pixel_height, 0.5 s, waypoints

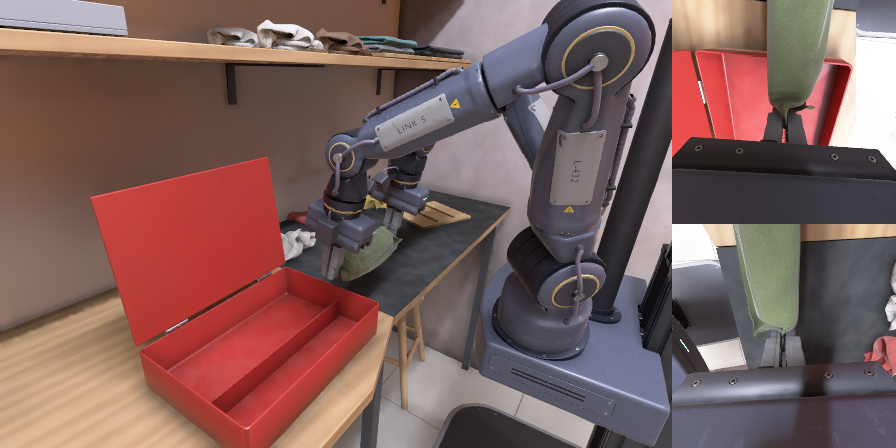R 129 337 784, -13 99 11, -80 -17 58, 4. L -2 336 603, -14 98 11, 80 18 -58, 4. Base. Camera 471, 1 38 93, 100 -2 0

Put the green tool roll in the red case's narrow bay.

R346274124508496512498 L259339124508497511499 B500500500
